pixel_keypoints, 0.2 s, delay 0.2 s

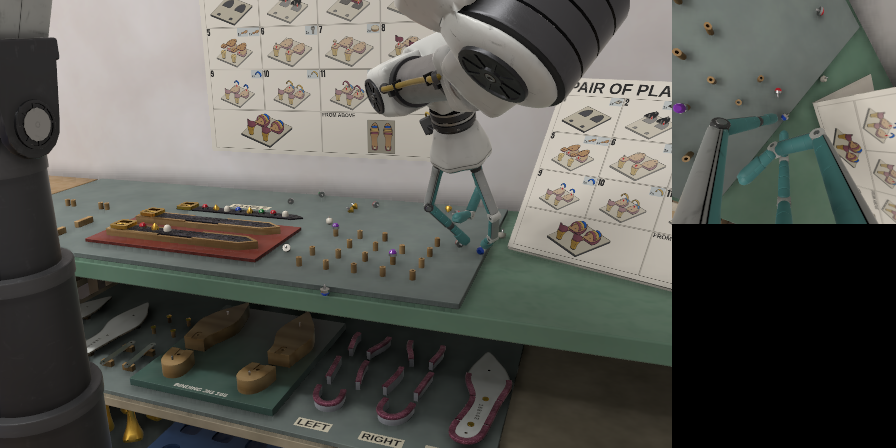R 218 19 976, 28 77 58, 96 -18 -23, 40, tips 0 -18 200, -38 -22 123, -15 9 199. Base. Camera 361, -3 -95 -30

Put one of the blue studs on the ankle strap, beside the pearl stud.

R620461490622531515662513508i500500500m501499500 B500500500
